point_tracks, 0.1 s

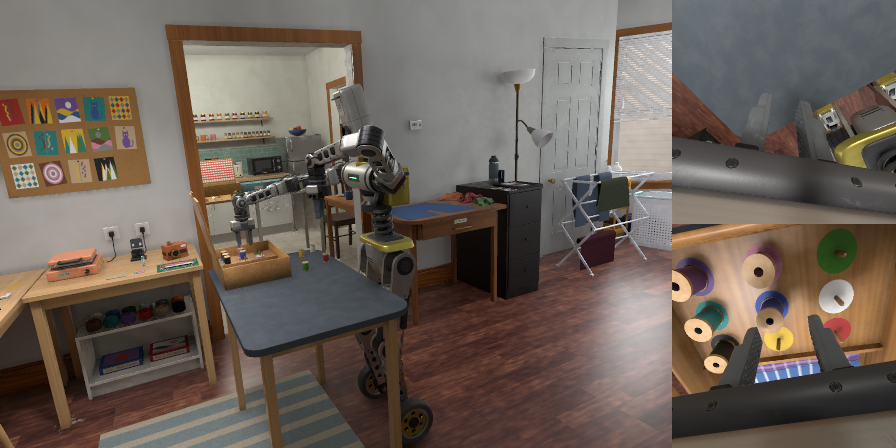R -454 99 2019, 7 97 21, 88 -16 45, 48. L -62 -36 1572, 7 97 22, 36 -23 91, 26. Base. Camera 1416, -7 -97 -21
0: (241.0, 219.3, 1.994)
1: (237.2, 244.1, 2.004)
2: (250.6, 241.6, 2.034)
10: (316.5, 182.9, 1.546)
11: (321.3, 212.5, 1.593)
12: (316.6, 214.9, 1.552)
base: (0.000, 0.000, 0.000)

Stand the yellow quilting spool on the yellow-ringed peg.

0: (246.1, 216.6, 2.002)
1: (242.4, 241.3, 2.012)
2: (255.7, 238.8, 2.042)
10: (316.6, 182.9, 1.546)
11: (321.3, 212.5, 1.593)
12: (316.7, 214.9, 1.552)
